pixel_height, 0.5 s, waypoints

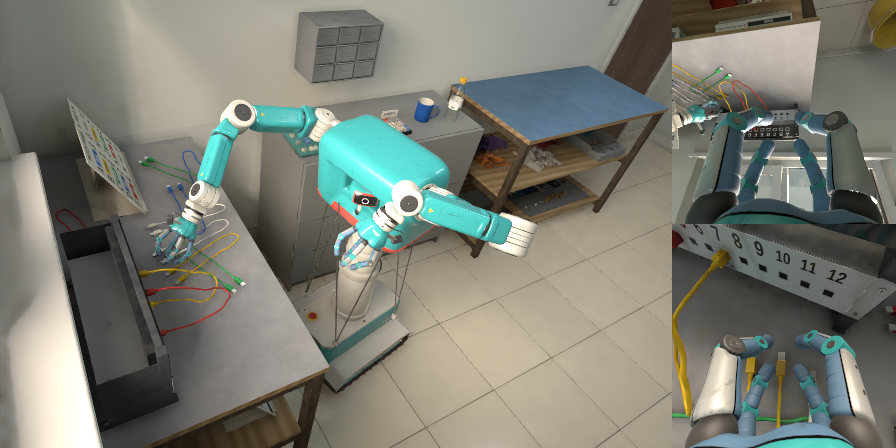R -347 1092 1018, -40 68 -62, -33 52 79, 36, tips 0 -25 123, 25 0 123, 0 25 123, -24 0 123. L 148 839 833, -54 82 -20, 80 42 -43, 36, tips 0 25 123, 25 0 123, 0 -25 123, -25 0 123. Base. Camera 1164, 10 66 75, 99 -14 0

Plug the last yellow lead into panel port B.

R171266025501504500501t500499500i500500500m500500500r500500500 L346258325500500500499t500500500i500500500m500500500r500500500 B500500500
